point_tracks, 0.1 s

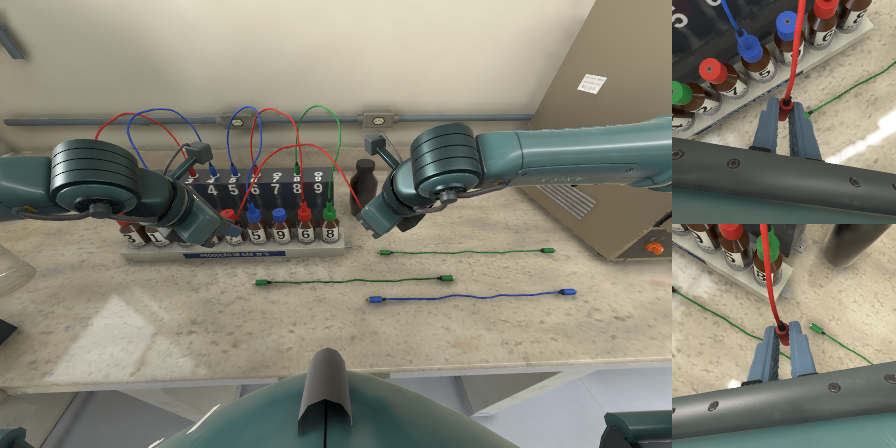R 68 -7 430, -21 27 94, 71 -62 34, 12. L -200 7 427, 21 26 94, 76 56 -32, 12. Base. Camera 462, 0 -75 -66
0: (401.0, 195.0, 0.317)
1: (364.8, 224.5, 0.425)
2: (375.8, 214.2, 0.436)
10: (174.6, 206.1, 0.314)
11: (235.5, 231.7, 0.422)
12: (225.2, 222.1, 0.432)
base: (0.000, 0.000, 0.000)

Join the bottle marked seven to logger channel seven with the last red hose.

0: (363.1, 192.2, 0.318)
1: (334.2, 210.7, 0.429)
2: (342.5, 205.7, 0.435)
10: (149.4, 205.1, 0.318)
11: (218.2, 219.5, 0.431)
12: (210.9, 214.8, 0.436)
